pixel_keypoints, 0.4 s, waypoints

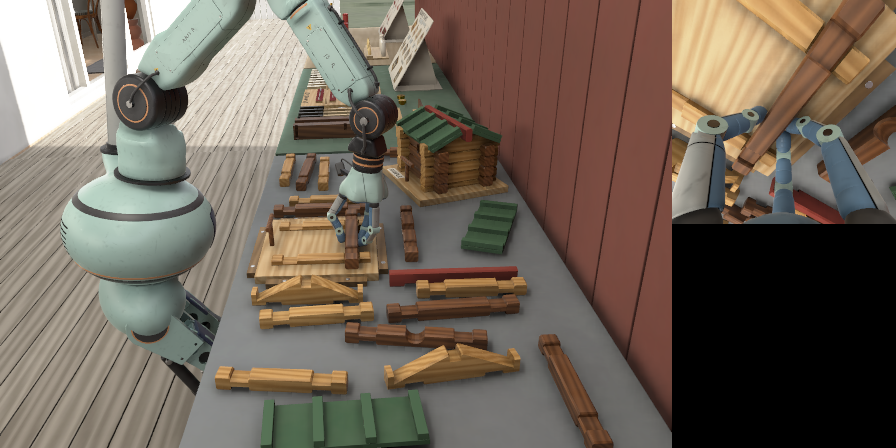R 44 27 1246, -10 90 43, 99 8 8, 20, tips 0 -30 147, 4 7 146, -13 7 144. Base. Camera 604, -5 -90 -43

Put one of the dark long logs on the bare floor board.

R528437501510518501531520501t500498500i502501500m498501500
